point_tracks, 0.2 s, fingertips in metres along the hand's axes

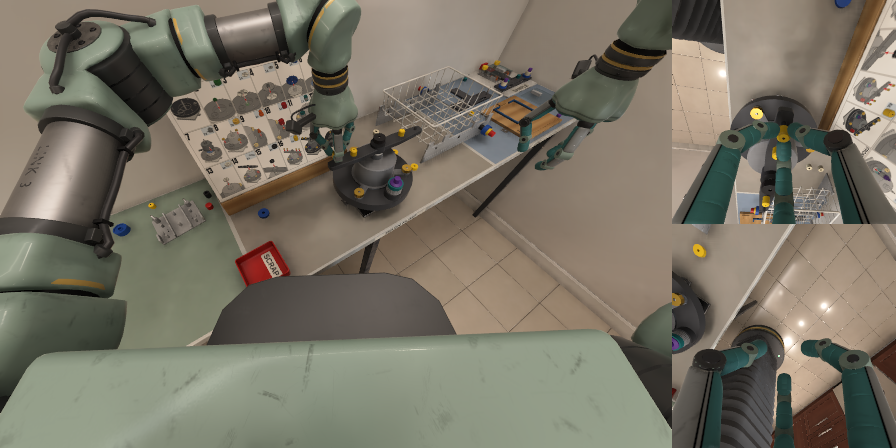R 413 -143 452, 2 54 84, 66 62 -41, 45, tips 0 -30 146, 26 16 147, -26 15 146. L -1 -167 515, 5 47 88, -95 -25 19, 11, tips 0 13 147, 12 -7 146, -11 -7 146. Base. Camera 559, 0 -53 -85
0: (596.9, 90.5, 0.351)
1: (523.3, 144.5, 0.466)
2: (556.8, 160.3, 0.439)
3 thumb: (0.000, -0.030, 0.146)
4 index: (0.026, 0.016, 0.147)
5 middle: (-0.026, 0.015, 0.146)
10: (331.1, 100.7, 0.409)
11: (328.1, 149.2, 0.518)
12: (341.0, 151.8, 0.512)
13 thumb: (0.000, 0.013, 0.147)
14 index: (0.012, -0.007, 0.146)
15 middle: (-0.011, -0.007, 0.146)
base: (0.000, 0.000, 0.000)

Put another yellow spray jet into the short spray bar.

0: (597.3, 90.7, 0.351)
1: (523.5, 144.6, 0.466)
2: (557.1, 160.5, 0.439)
3 thumb: (0.000, -0.031, 0.146)
4 index: (0.026, 0.016, 0.146)
10: (331.4, 101.9, 0.410)
11: (330.8, 150.4, 0.518)
12: (339.0, 152.1, 0.514)
13 thumb: (0.001, 0.006, 0.143)
14 index: (0.003, -0.002, 0.142)
15 middle: (-0.002, -0.001, 0.141)
